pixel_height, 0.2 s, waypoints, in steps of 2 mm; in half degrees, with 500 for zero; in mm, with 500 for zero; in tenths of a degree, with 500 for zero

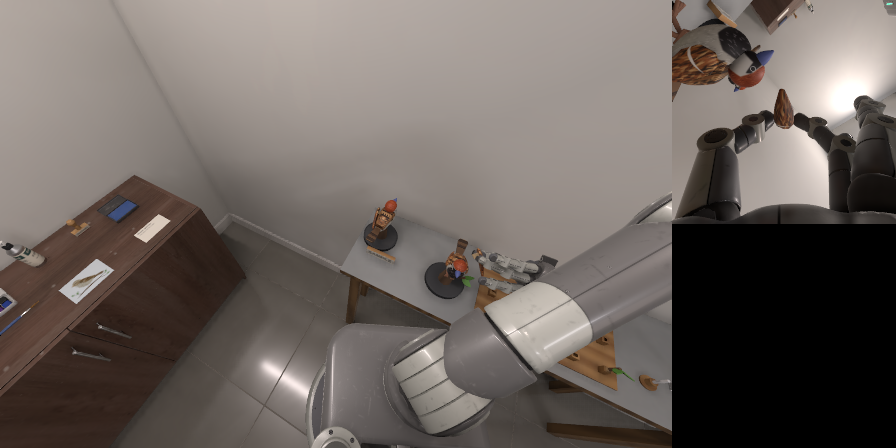R 397 627 328, -90 -3 43, -31 -66 -68, 24, tips 0 -25 175, 30 99 175, 0 22 177, -30 95 176. Base. Camera 1720, 0 82 58, 100 0 0

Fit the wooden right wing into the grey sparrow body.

R466247559493509518485t500508498i500500500m500486496r500500500
